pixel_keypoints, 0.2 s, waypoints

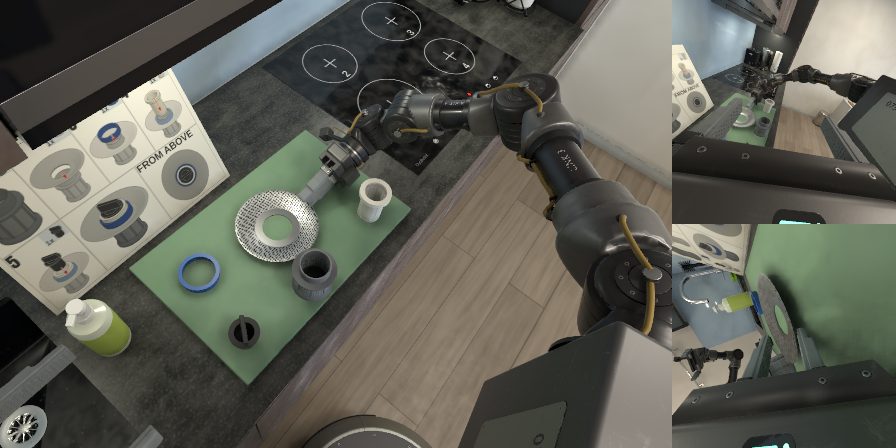R -60 -54 918, -70 72 -3, 18 23 96, 36. L -205 153 380, 57 -61 54, 82 46 -35, 110. Camera 1722, 12 -49 -86

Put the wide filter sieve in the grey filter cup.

R508403497464457497472469497 L130907499
